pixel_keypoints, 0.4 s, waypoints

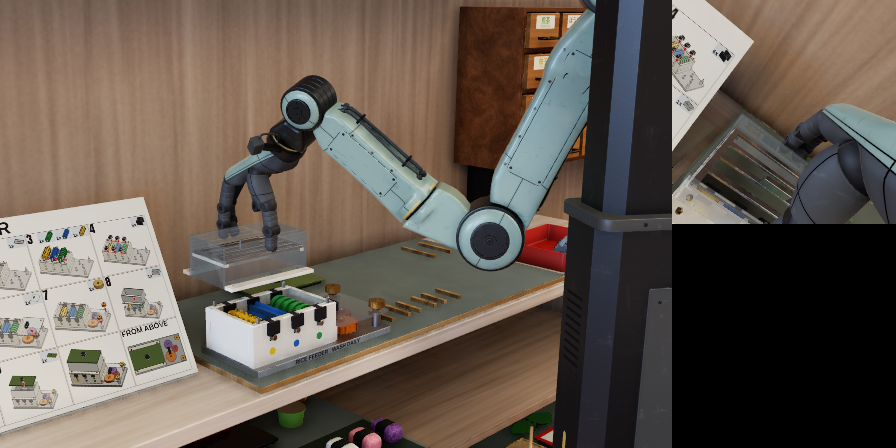R -144 17 1506, -1 97 25, -70 -19 69, 93, tips 20 2 149, 30 115 152, 8 113 150, -14 52 68. Base. Camera 579, 1 -97 -24

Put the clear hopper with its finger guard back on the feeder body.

R433428467454544470416528465t501525500i500494501m500485499r500500500 B500500500
